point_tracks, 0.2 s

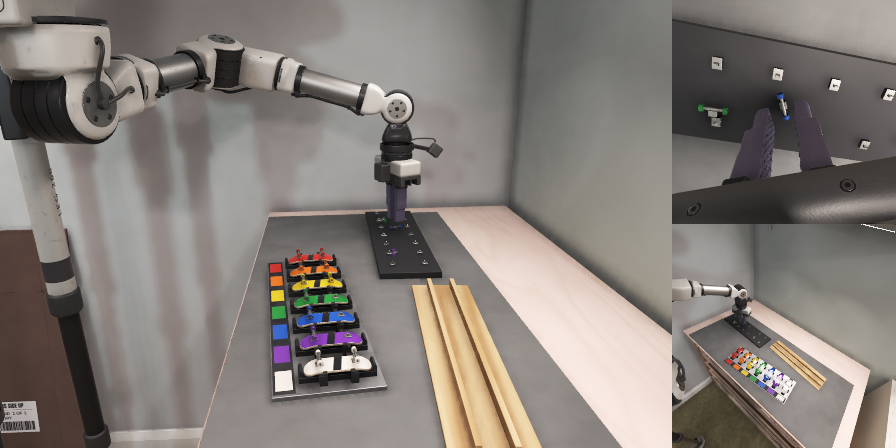R 128 -21 1068, 3 95 31, 42 27 -87, 19. Base. Camera 375, -2 -95 -31
0: (395.8, 157.4, 1.030)
1: (390.4, 210.8, 1.085)
2: (400.0, 215.5, 1.051)
base: (0.000, 0.000, 0.000)

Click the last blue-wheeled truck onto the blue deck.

0: (395.7, 162.7, 1.034)
1: (390.8, 215.8, 1.087)
2: (399.4, 220.3, 1.056)
